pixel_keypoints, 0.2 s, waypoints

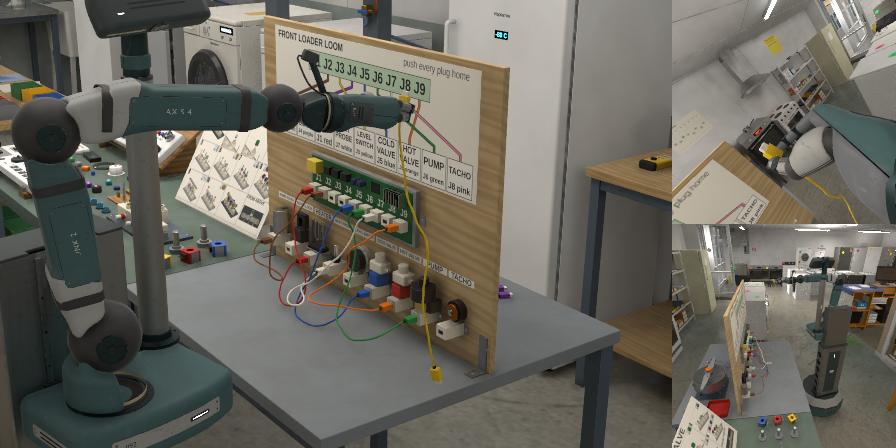R 110 -198 1729, 48 -12 87, 87 21 -45, 5, tips 16 32 124, 16 60 125, 7 45 63. Base. Camera 995, -1 -94 -33

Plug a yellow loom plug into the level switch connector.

R531326501557323500568326501t502515495i503485494m500500500 B489500493
